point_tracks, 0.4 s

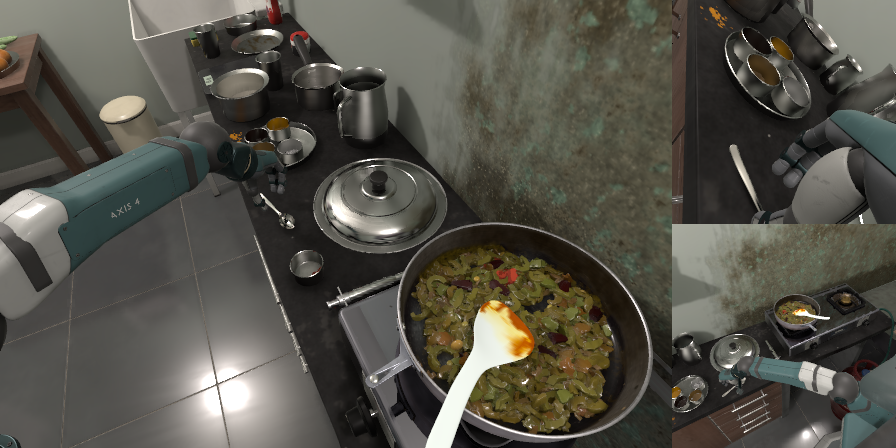R -135 -58 801, 14 67 72, 37 -72 59, 37, tips 15 20 124, 21 73 126, 4 71 125. Camera 589, -10 -66 -74
0: (251.6, 146.9, 0.714)
1: (262.5, 204.3, 0.784)
2: (275.5, 185.6, 0.818)
3: (0.015, 0.020, 0.124)
4: (0.021, 0.073, 0.126)
5: (0.004, 0.071, 0.125)

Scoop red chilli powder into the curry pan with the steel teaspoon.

0: (252.5, 149.1, 0.718)
1: (264.6, 204.2, 0.792)
2: (275.0, 189.1, 0.819)
3: (0.015, 0.026, 0.124)
4: (0.021, 0.065, 0.125)
5: (0.004, 0.068, 0.124)
